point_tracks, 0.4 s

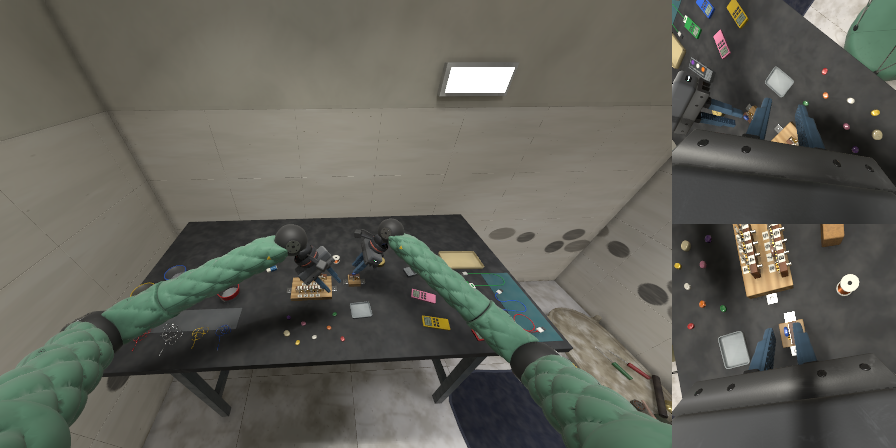R 79 169 875, -52 69 50, -5 -61 79, 26. L -12 191 716, 53 70 47, -75 65 -12, 34. Camera 771, 0 -79 -61
0: (374.2, 246.7, 0.814)
1: (356.1, 270.8, 0.856)
2: (354.7, 261.8, 0.893)
10: (309.1, 259.2, 0.659)
11: (324.8, 288.5, 0.712)
12: (337.5, 277.0, 0.719)

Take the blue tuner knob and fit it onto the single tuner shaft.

0: (394.4, 234.1, 0.782)
1: (375.4, 263.3, 0.811)
2: (371.5, 247.8, 0.874)
10: (309.2, 259.2, 0.659)
11: (324.8, 288.5, 0.712)
12: (337.5, 277.0, 0.719)
